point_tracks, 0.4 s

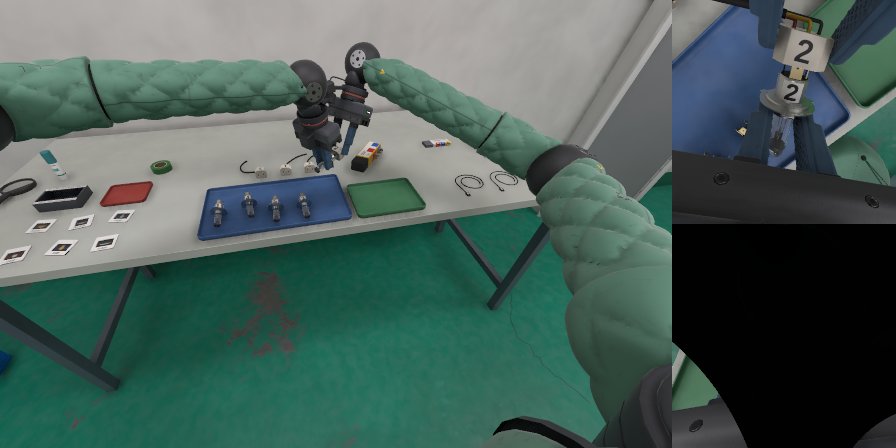R 7 -206 750, -28 89 37, -77 -43 47, 34. L -31 -161 729, 15 59 80, 77 44 -47, 19. Camera 502, 0 -74 -68
0: (350.9, 100.6, 0.706)
1: (345.6, 150.1, 0.737)
2: (330.2, 144.1, 0.763)
10: (313.7, 121.6, 0.633)
11: (328.7, 164.2, 0.720)
12: (317.8, 159.3, 0.738)

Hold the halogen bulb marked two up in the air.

0: (348.2, 103.4, 0.702)
1: (341.2, 152.5, 0.735)
2: (328.5, 147.4, 0.756)
10: (314.6, 120.9, 0.634)
11: (326.9, 162.2, 0.725)
12: (321.3, 159.7, 0.734)
